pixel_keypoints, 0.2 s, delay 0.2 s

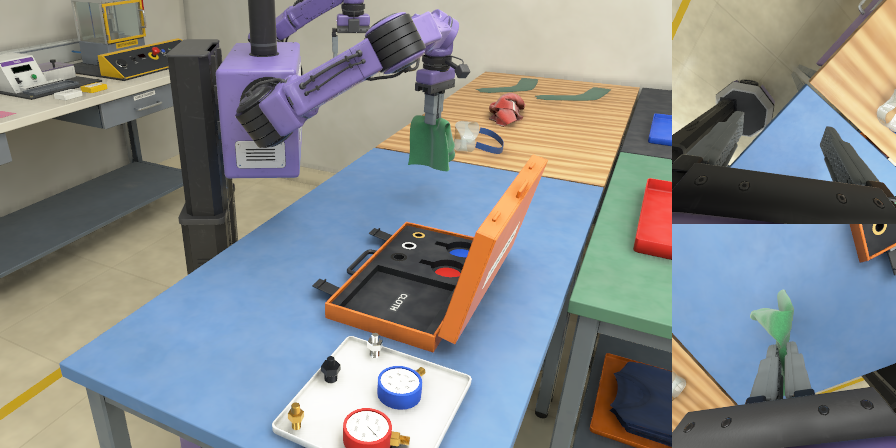R 239 -260 1470, 1 89 45, -71 32 -62, 10. L 51 -504 1800, 0 90 44, 100 -2 3, 94. Base. Camera 643, 0 -90 -45

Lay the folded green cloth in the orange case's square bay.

R603286427602363428596366430 L516188500534250500497251500 B500500500
